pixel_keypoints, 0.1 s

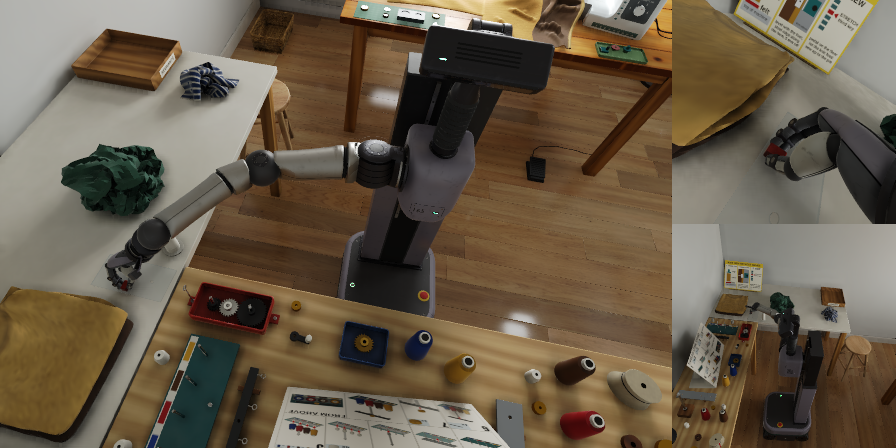R -534 153 989, -13 81 57, -97 -21 8, 8, tips 12 27 104, 20 48 105, 5 48 105, -8 34 51. Base. Camera 1728, 6 -55 -83

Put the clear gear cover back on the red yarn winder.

R279531494291588494284586494t503524491i498488496m499490496r500500500 B500500500
